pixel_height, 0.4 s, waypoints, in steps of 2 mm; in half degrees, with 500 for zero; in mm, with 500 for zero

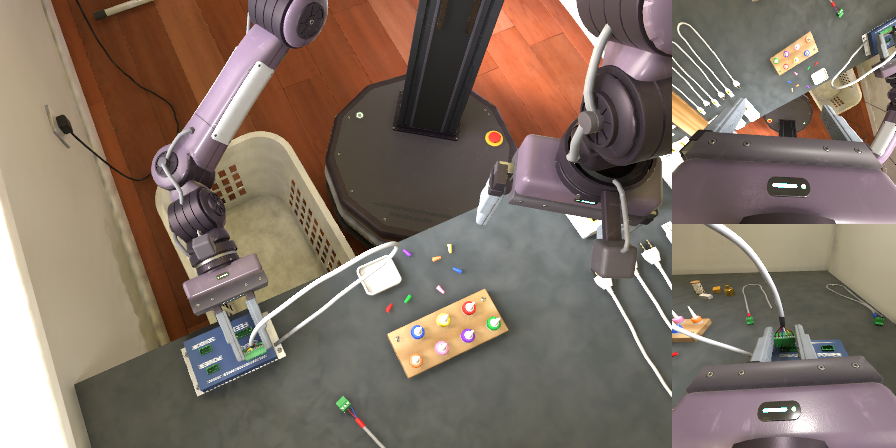R -121 829 140, 41 20 -89, -90 -6 -43, 30. L 207 541 215, 0 100 0, -98 0 20, 110. Camera 1652, 0 93 37, 100 0 0

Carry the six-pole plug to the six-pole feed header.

R242349413503503493471 L542224554500500500500
